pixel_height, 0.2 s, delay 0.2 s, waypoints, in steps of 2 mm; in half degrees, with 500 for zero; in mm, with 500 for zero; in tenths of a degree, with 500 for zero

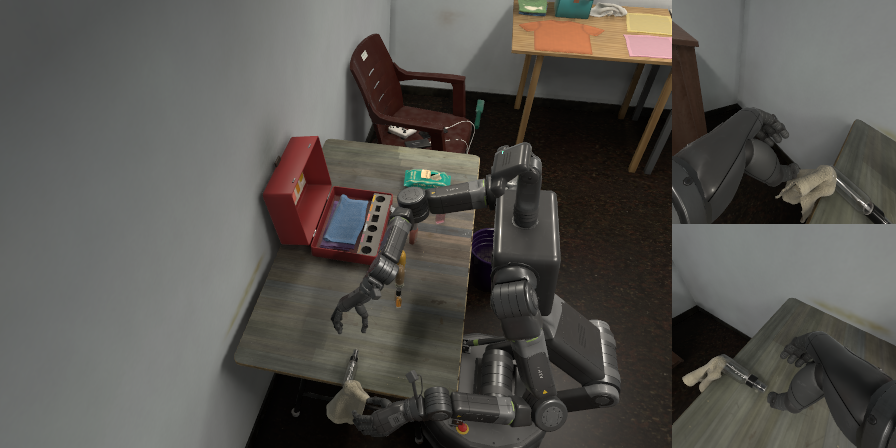R -7 1424 966, 3 92 -40, -99 7 8, 57, tips 15 11 124, 21 83 126, 4 83 125, -12 83 122, -28 85 109. L 20 1470 731, -61 57 55, 69 5 72, 43, tips 15 -18 125, 21 -75 125, 4 -76 126, -12 -76 122, -27 -78 109. Base. Camera 2257, -3 71 71, 100 4 0

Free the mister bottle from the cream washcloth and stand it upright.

R354345403493501498501t500501500i500500500m500501500r500500500l500500500 L370420374523486520499t500500500i501500500m500500500r500500500l500499500 B500499500
